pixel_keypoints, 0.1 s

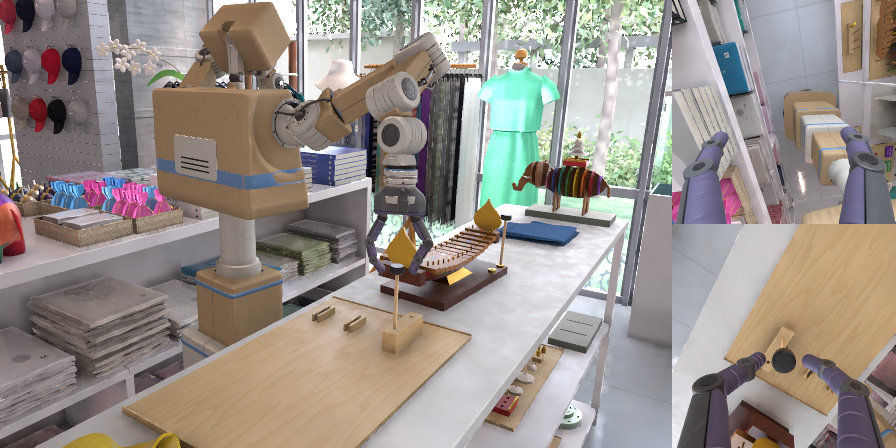R 113 76 1003, -2 99 15, -100 -3 8, 42, tips 0 -29 146, 0 29 146. L -218 -239 1875, -1 97 25, 72 18 -66, 126, tips 0 75 146, 0 -74 147. Base. Camera 498, 1 -97 -25

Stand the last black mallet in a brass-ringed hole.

R563463500575561500545559499t500505500i500495500 L435341500
